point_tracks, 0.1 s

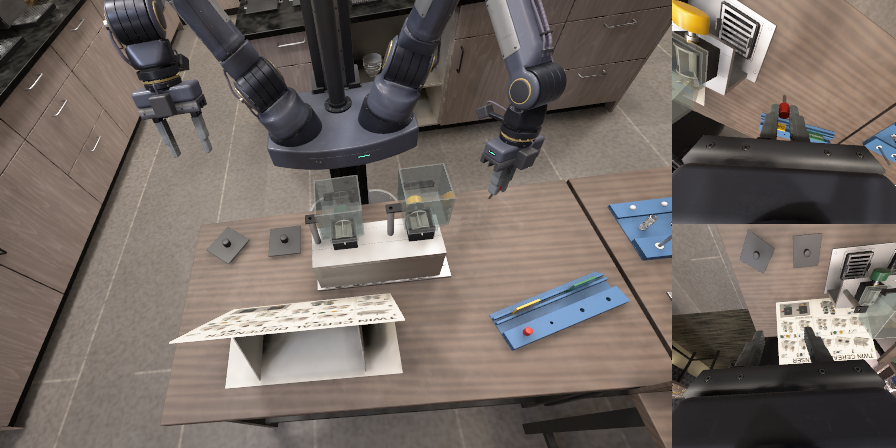R -293 -153 668, 14 80 58, 99 -12 -7, 56. L 361 -82 734, 5 71 71, 90 -34 27, 14. Base. Camera 832, -13 -55 -83
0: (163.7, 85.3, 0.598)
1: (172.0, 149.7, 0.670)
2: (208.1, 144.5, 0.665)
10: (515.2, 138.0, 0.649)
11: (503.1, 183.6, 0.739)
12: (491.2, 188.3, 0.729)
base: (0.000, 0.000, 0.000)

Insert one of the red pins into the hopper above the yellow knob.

0: (163.6, 85.3, 0.598)
1: (172.0, 149.8, 0.670)
2: (208.1, 144.6, 0.665)
10: (485.8, 122.5, 0.649)
11: (474.9, 169.9, 0.739)
12: (468.7, 173.3, 0.732)
